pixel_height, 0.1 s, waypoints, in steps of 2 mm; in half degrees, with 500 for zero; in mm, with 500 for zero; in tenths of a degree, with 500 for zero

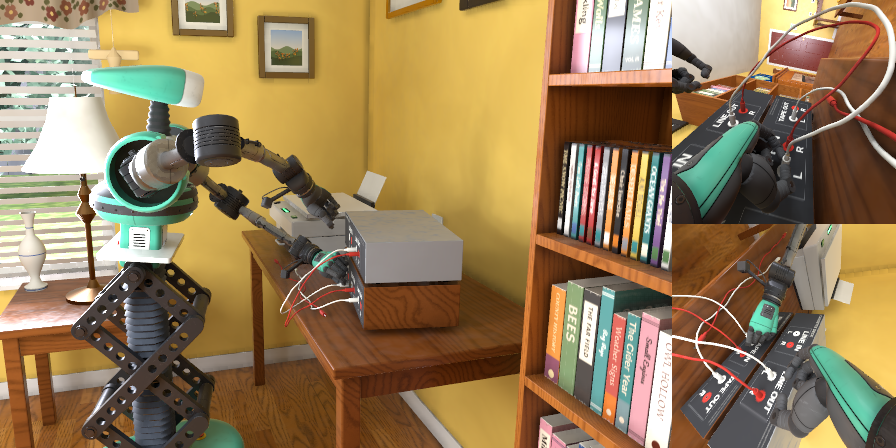R -3 361 1564, 66 73 -17, 2 21 98, 12, tips 17 28 106, 18 66 107, 6 44 75, -10 40 66, -22 39 60. L 33 560 1672, 75 61 -23, -11 47 88, 1, tips 18 -35 106, 19 -57 108, 7 -45 64, -11 -43 57, -22 -42 52. Base. Camera 1380, 0 22 98, 100 0 0

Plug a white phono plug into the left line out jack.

R334228509499500500499t500500500i500500500m500500500r500500499l500500500 L350284410500501500499t503476484i505521485m500500500r500499500l500500499 B500500500
